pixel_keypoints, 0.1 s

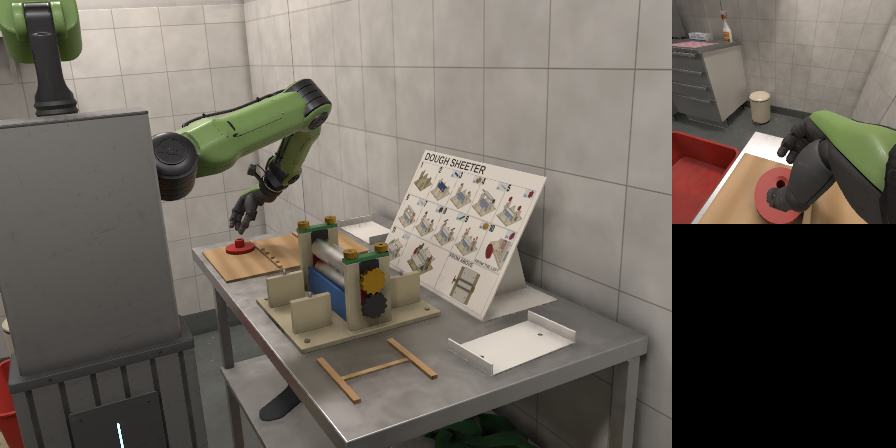R -264 8 1656, -40 92 4, -43 -23 87, 42, tips 15 18 124, 24 75 125, 6 75 126, -10 40 66. Base. Camera 533, -6 -96 -28

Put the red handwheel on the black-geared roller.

R421447502407513499399504504t500500500i500500500m500500500r500500500 B500500500
